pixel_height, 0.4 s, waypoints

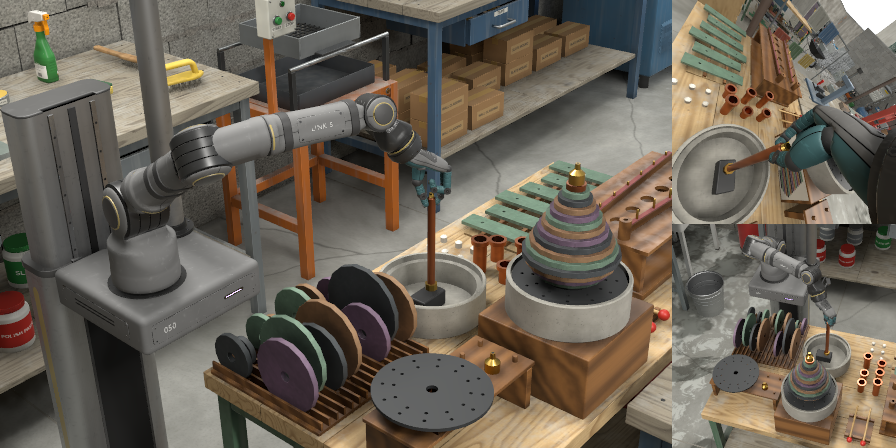R 143 852 1682, 0 100 0, 99 0 15, 3, tips 11 28 105, 14 49 105, 6 38 59. Base. Camera 1089, -2 47 88, 100 4 0

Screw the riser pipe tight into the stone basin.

R431199237500500500506t501496499i500506500m500500500 B500500500
